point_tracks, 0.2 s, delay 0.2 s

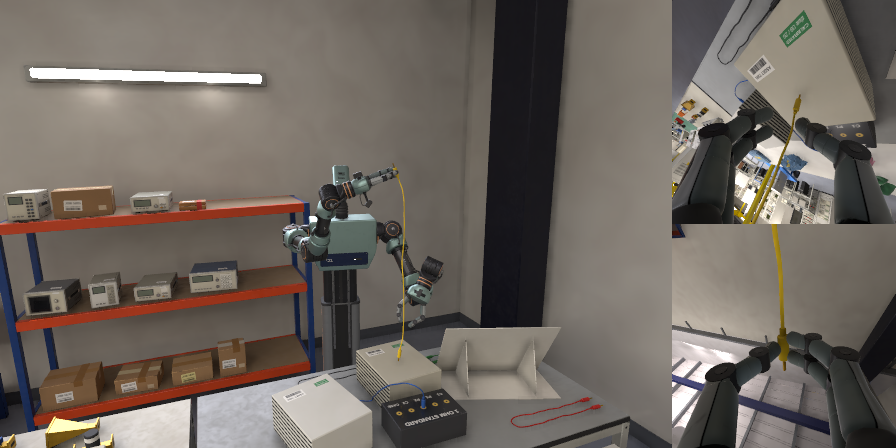R 197 -175 1372, 93 -35 -6, -1 -20 98, 5, tips 0 -12 144, 12 11 145, -12 10 145. L 271 374 1541, -46 87 -15, 87 41 -26, 24, tips 0 21 145, 12 -20 147, -12 -20 147. Base. Camera 939, -2 -98 -19
0: (359.5, 184.5, 1.380)
1: (392.9, 172.3, 1.360)
2: (391.8, 171.8, 1.385)
3: (0.000, -0.012, 0.144)
4: (0.012, 0.011, 0.145)
5: (-0.012, 0.010, 0.145)
10: (418.7, 292.1, 1.559)
11: (410.5, 322.9, 1.535)
12: (400.1, 317.5, 1.546)
13: (0.000, 0.021, 0.145)
14: (0.012, -0.020, 0.147)
15: (-0.012, -0.020, 0.147)
base: (0.000, 0.000, 0.000)

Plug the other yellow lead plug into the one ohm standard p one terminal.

0: (359.5, 184.6, 1.380)
1: (392.7, 172.3, 1.362)
2: (391.9, 171.9, 1.382)
3: (0.000, 0.009, 0.133)
4: (0.012, -0.008, 0.137)
5: (-0.012, -0.008, 0.136)
10: (415.9, 312.0, 1.543)
11: (406.0, 342.8, 1.524)
12: (395.9, 336.7, 1.533)
13: (0.000, 0.022, 0.145)
15: (-0.012, -0.021, 0.147)
